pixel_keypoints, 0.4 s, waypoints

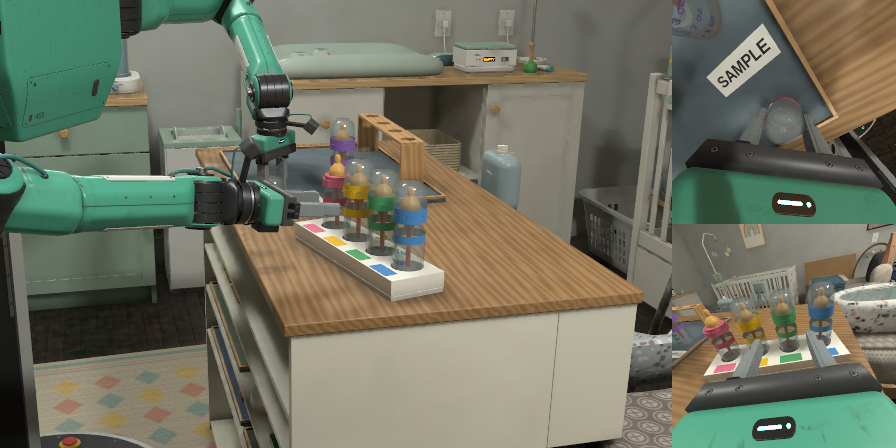R -23 -33 1479, 88 1 48, 46 27 -85, 64. L -134 -74 1943, 0 95 31, -52 26 -81, 52. Base. Camera 1385, 1 -95 -30

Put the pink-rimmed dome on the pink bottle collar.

R417466500 L435355497428443499445433496 B500500500
